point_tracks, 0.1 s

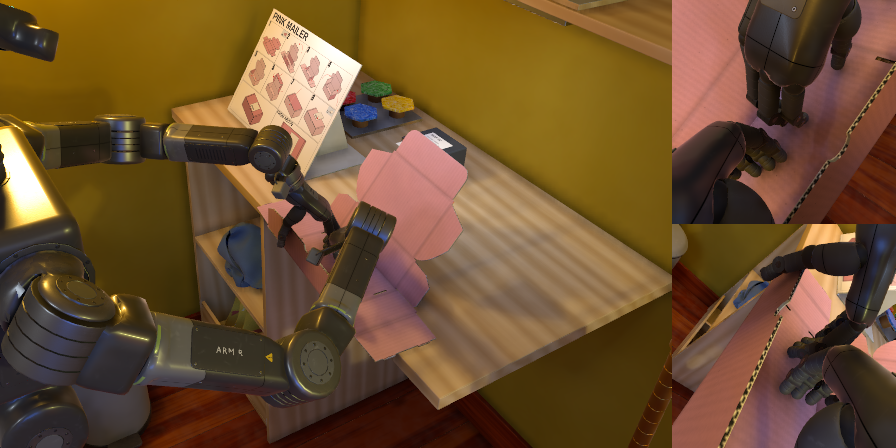R 29 95 1379, 16 73 67, -44 -55 71, 61, tips 12 11 124, 19 85 125, 4 89 125, -12 90 122, -28 92 108. L -63 42 1431, -22 82 52, -97 -13 -22, 80, tips 15 1 124, 21 -94 125, 4 -94 125, -12 -95 121, -28 -96 107. Base. Camera 1797, 4 -81 -58
0: (340.4, 227.3, 1.298)
1: (359.6, 284.3, 1.350)
2: (340.6, 259.4, 1.407)
3: (0.012, 0.011, 0.124)
4: (0.019, 0.085, 0.125)
5: (0.004, 0.089, 0.125)
6: (-0.012, 0.090, 0.122)
7: (-0.028, 0.092, 0.108)
10: (316.4, 193.8, 1.368)
11: (279.7, 240.7, 1.420)
12: (327.9, 246.6, 1.441)
13: (0.015, 0.001, 0.124)
14: (0.021, -0.094, 0.125)
15: (0.004, -0.094, 0.125)
16: (-0.012, -0.095, 0.121)
17: (-0.028, -0.096, 0.107)
base: (0.000, 0.000, 0.000)

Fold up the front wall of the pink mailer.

0: (341.2, 236.7, 1.307)
1: (360.4, 294.5, 1.355)
2: (339.8, 267.5, 1.417)
3: (0.015, 0.006, 0.125)
4: (0.021, 0.089, 0.126)
10: (316.4, 196.6, 1.373)
11: (280.0, 243.3, 1.425)
12: (327.5, 249.2, 1.446)
15: (0.004, -0.095, 0.125)
16: (-0.013, -0.095, 0.121)
